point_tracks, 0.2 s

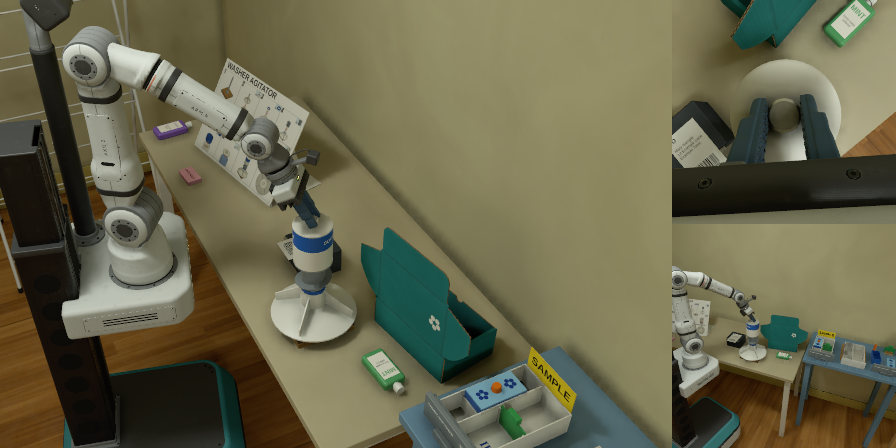R -52 -14 1760, 48 73 49, -16 62 -77, 25. Base. Camera 1409, 1 -78 -62
0: (284.4, 175.7, 1.702)
1: (313.6, 210.8, 1.778)
2: (309.9, 223.1, 1.743)
base: (0.000, 0.000, 0.000)

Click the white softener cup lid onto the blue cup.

0: (284.7, 179.5, 1.708)
1: (313.2, 215.7, 1.780)
2: (310.4, 225.2, 1.753)
